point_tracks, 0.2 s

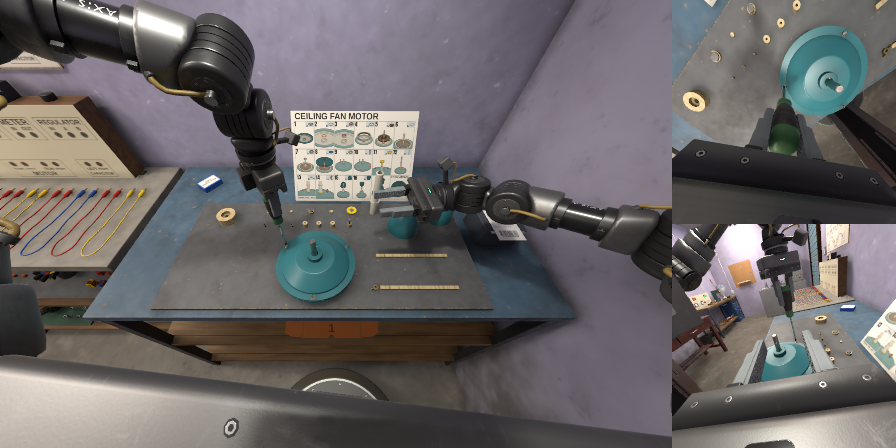R 107 -48 523, -99 11 -1, -9 -76 64, 50. L -145 -42 517, 0 65 76, 57 62 -53, 29. Base. Head 6 50. Camera 587, 0 -64 -77
0: (431.6, 196.9, 0.525)
1: (384.2, 213.3, 0.501)
2: (377.6, 192.1, 0.546)
10: (258.6, 160.3, 0.425)
11: (276.9, 211.4, 0.504)
12: (267.8, 198.9, 0.530)
base: (0.000, 0.000, 0.000)
head: (0.099, 0.872)

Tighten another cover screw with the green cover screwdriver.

10: (258.9, 160.7, 0.425)
11: (276.2, 206.5, 0.514)
12: (268.8, 204.2, 0.519)
